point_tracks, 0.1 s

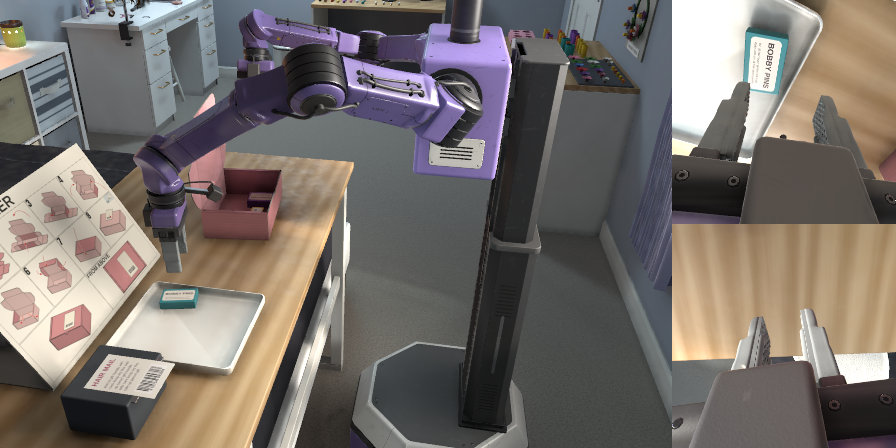R -223 -327 1668, -4 97 25, -100 -5 3, 30. L -315 65 1186, 0 86 50, -5 -50 86, 58. Base. Camera 750, 1 -87 -50
0: (254.9, 60.4, 1.637)
1: (263.5, 105.5, 1.667)
2: (245.7, 104.7, 1.668)
10: (167.0, 202.2, 1.126)
11: (179.1, 245.2, 1.220)
12: (172.2, 266.9, 1.153)
base: (0.000, 0.000, 0.000)

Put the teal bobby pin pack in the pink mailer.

0: (254.8, 60.5, 1.638)
1: (263.4, 105.6, 1.667)
2: (245.7, 104.8, 1.669)
10: (160.4, 215.4, 1.113)
11: (172.2, 258.0, 1.207)
12: (165.3, 280.5, 1.140)
